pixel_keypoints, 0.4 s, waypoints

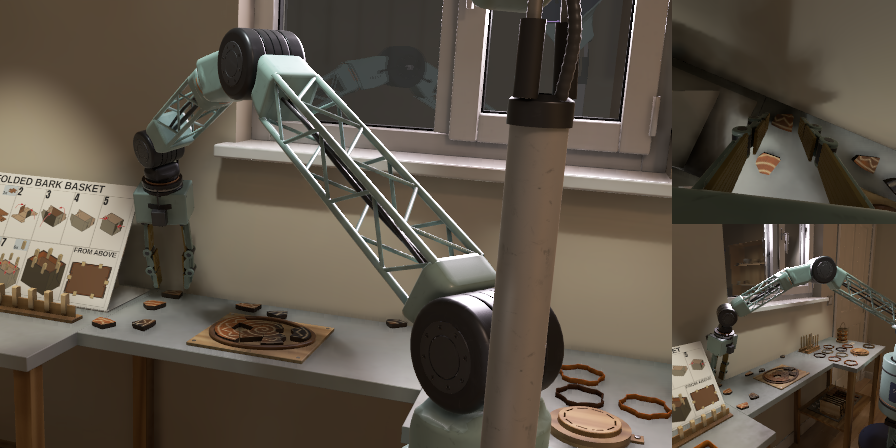R -393 125 1907, -1 88 48, 100 4 -4, 59. Base. Camera 586, 5 -98 -21

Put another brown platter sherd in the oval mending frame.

R332525502319587503352590503 B500500500
